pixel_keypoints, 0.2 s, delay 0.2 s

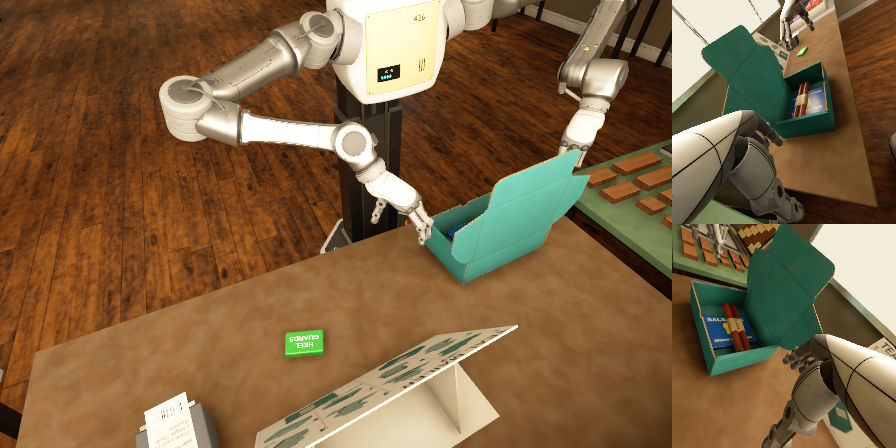R 148 2 891, 8 71 70, 87 30 -40, 104, tips 9 -10 133, 25 111 135, 6 112 135, -12 113 132. L 602 -155 1034, 8 71 70, 56 -61 56, 59, tips 10 0 134, 16 -103 135, 7 -47 80, -11 -44 72. Base. Camera 1595, -8 -71 -70

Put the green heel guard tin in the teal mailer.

R529482467505534460556546482t500500500i500500500m500500500 L738353500726402498719423502t500500500i500501500m500500500r500500500 B500500500
